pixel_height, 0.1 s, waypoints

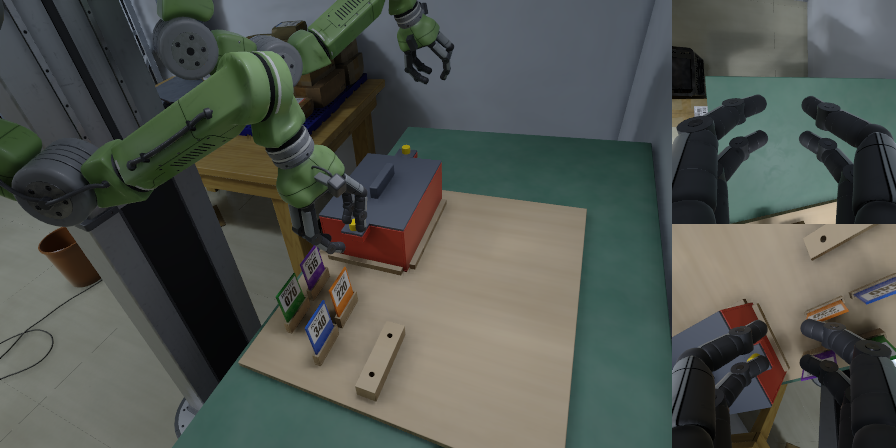R -54 403 508, 28 96 6, -75 26 -61, 28, tips 18 -22 146, 18 23 146, -18 23 146, -18 -23 146. L 188 378 1059, 38 90 20, 84 -25 -48, 30, tips 18 23 146, 18 -23 147, -18 -23 146, -18 23 147. Base. Camera 565, -10 60 79, 99 16 0

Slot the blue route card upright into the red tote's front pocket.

R336242157512525506501i500501500m500500500r500500500 L434071187500500501499t500500500i500499500m500500500r500500500 B500500500
